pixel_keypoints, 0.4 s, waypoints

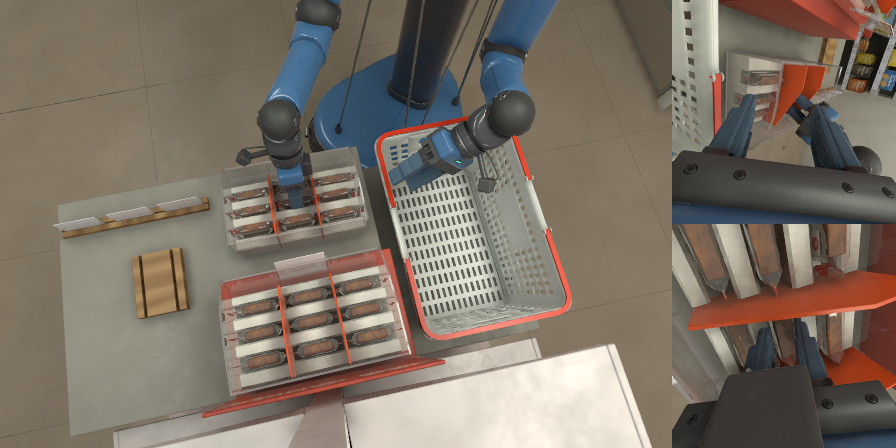R -89 -58 1032, 7 60 80, 18 78 -60, 25. L 133 -86 897, -73 45 51, -62 -12 -78, 56. Base. Camera 1210, 0 -27 -96

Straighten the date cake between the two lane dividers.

R451403500458451497460468504 L621383500 B500500500
